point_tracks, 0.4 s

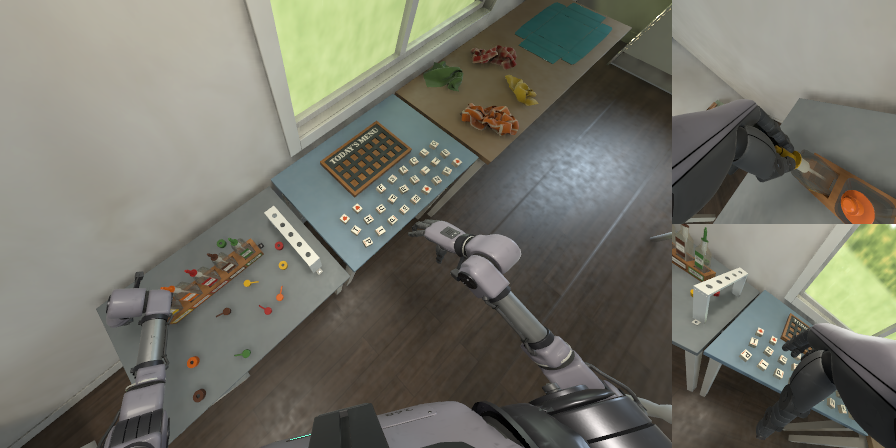R 285 69 722, 0 36 93, -60 -75 29, 96, tips 15 -12 123, 26 105 124, 5 106 125, -16 106 122, -40 102 103. L -656 280 770, -3 35 94, 98 -18 10, 5, tips 14 -35 125, 21 -55 126, 5 -54 125, -12 -43 56, -28 -40 50. Base. Camera 1789, 0 -36 -93
0: (441.4, 232.6, 0.610)
1: (438.3, 259.4, 0.705)
2: (412.2, 231.0, 0.738)
3: (0.015, -0.012, 0.123)
4: (0.026, 0.105, 0.124)
5: (0.005, 0.106, 0.125)
6: (-0.016, 0.106, 0.122)
7: (-0.040, 0.102, 0.103)
10: (109.1, 305.3, 0.658)
11: (144.8, 305.0, 0.771)
12: (137.1, 306.6, 0.769)
13: (0.014, -0.035, 0.125)
14: (0.021, -0.055, 0.126)
15: (0.005, -0.054, 0.125)
16: (-0.012, -0.043, 0.056)
17: (-0.028, -0.040, 0.050)
base: (0.000, 0.000, 0.000)

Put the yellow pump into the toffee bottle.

0: (441.5, 232.6, 0.610)
1: (438.3, 259.4, 0.705)
2: (412.3, 230.9, 0.738)
10: (108.6, 305.1, 0.656)
11: (145.1, 304.7, 0.770)
12: (136.1, 306.5, 0.767)
13: (0.014, -0.033, 0.125)
14: (0.021, -0.057, 0.126)
15: (0.005, -0.056, 0.125)
